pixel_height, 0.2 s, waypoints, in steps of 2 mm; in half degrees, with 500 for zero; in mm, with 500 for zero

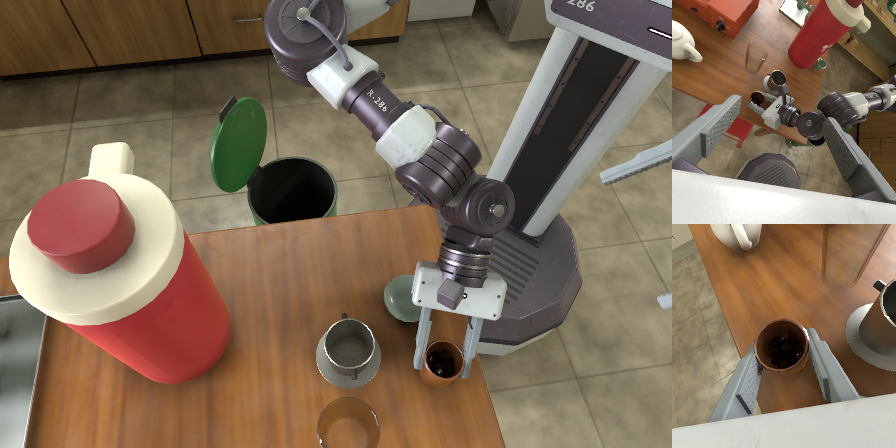R 141 646 154, -16 64 -75, -98 0 20, 49. L 268 356 199, -75 66 -5, -28 -26 92, 104. Camera 1422, 0 86 51, 100 0 0

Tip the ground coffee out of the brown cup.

R443355403500500500483 L644233533500500500500
